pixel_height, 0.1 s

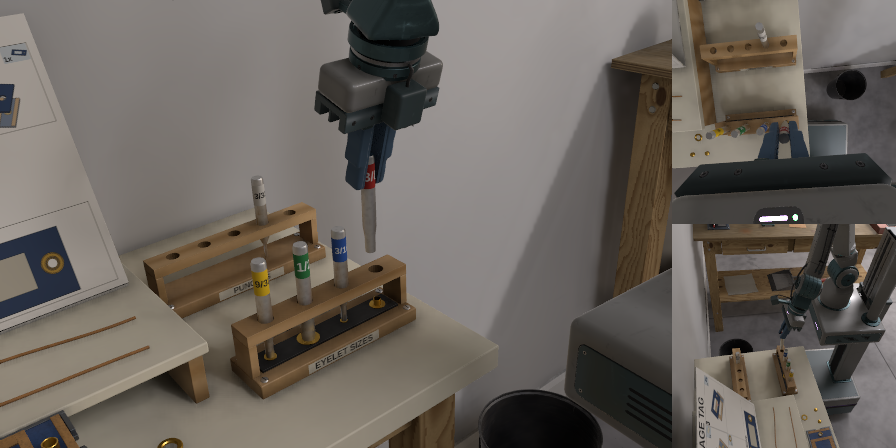R 12 275 661, -17 96 22, 80 0 60, 14. Camera 448, -3 45 89, 100 6 0

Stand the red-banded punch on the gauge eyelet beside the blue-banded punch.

R369179165500500499486
